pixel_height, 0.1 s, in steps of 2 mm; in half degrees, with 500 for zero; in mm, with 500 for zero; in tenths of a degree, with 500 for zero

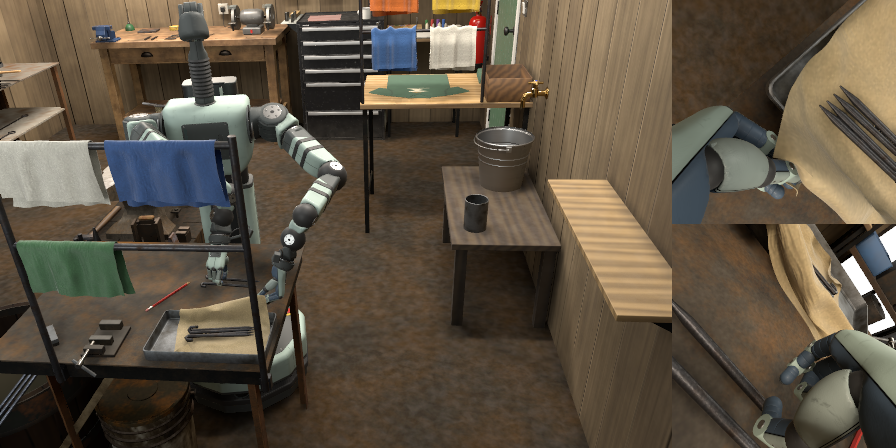R -391 986 1482, -1 100 1, -15 0 -99, 7, tips 15 25 91, 15 54 92, 6 37 62, -8 34 55. L -266 948 1330, -89 41 -21, -44 -88 19, 0, tips 12 -39 105, 19 -44 106, 3 -38 104, -11 -38 102. Base. Camera 1724, -2 47 88, 100 4 0

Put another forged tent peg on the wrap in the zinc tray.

R222281368500502500501t500500500i500500500m500500500r500500499 L255299388t505467483i496523489m501508495r500500500 B500500500
